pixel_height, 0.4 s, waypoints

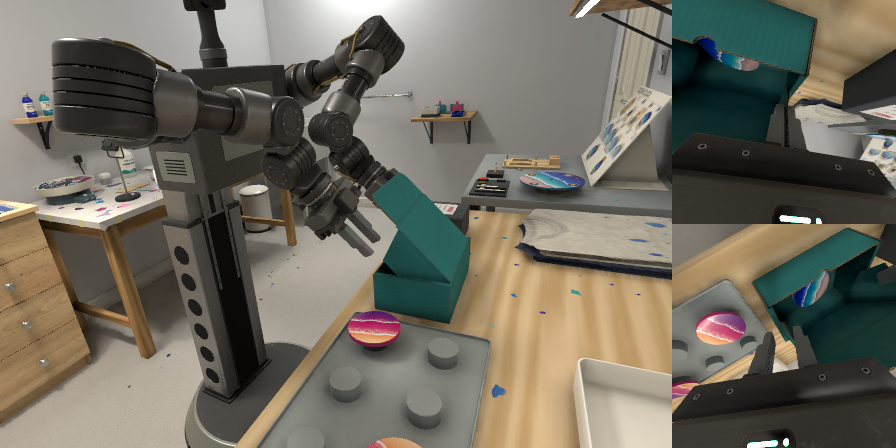R 37 303 653, 62 79 0, 45 -35 82, 26. L 158 324 826, 69 64 -33, 42 2 91, 2. Base. Camera 449, -3 37 93, 100 8 0

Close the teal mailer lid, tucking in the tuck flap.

R355244155558493510500 L416215125500500500502 B500500500
